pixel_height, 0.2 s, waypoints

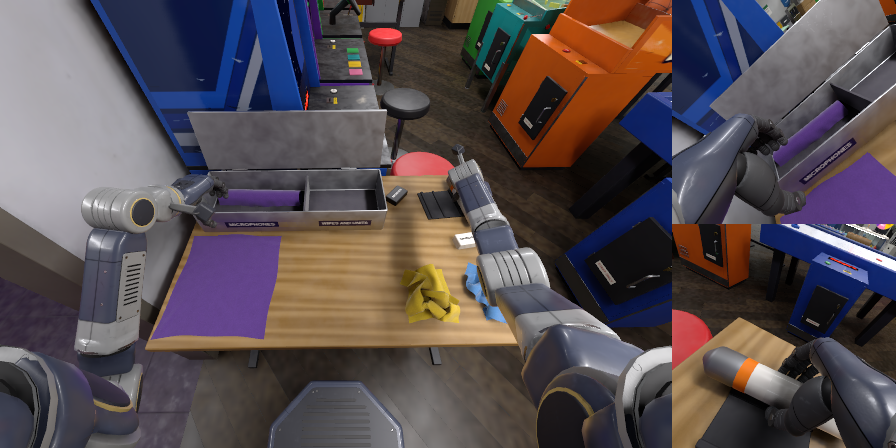R 431 631 600, -5 93 35, 99 0 14, 41, tips 15 17 125, 21 73 125, 4 73 126, -13 75 122, -28 70 109. L -285 465 409, 3 97 24, -12 24 -96, 64, tips 15 -8 124, 21 -86 125, 4 -87 125, -12 -87 121, -28 -89 109. Base. Head 0 52. Camera 659, 0 79 61, 100 0 0

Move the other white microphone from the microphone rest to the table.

R463197028500500500497t499500500i500501500m500495500r500501500l501501500 L216207194t500500500i500500500m500500500l500500500 B500500500
